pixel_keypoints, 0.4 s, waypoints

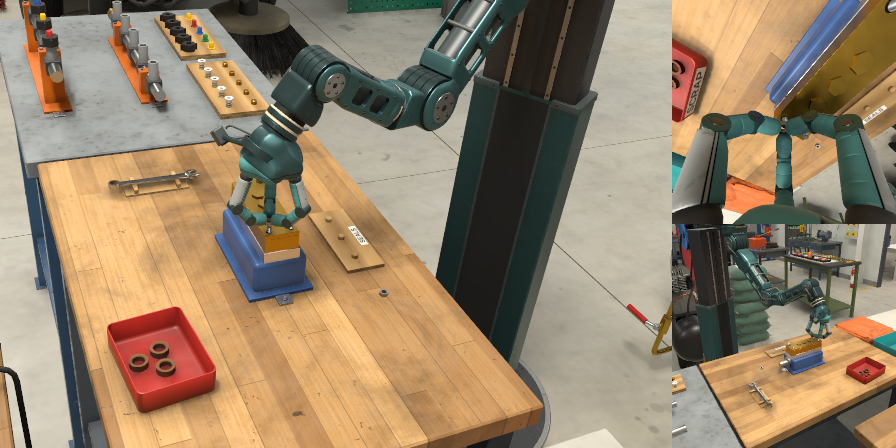R -102 -2 1207, -9 83 56, 84 -24 49, 8, tips 0 -13 136, 10 6 136, -11 6 136. Base. Camera 807, 9 -83 -55

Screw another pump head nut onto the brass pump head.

R436396501426501503438496500t500507494i492494493m509493493 B500500500
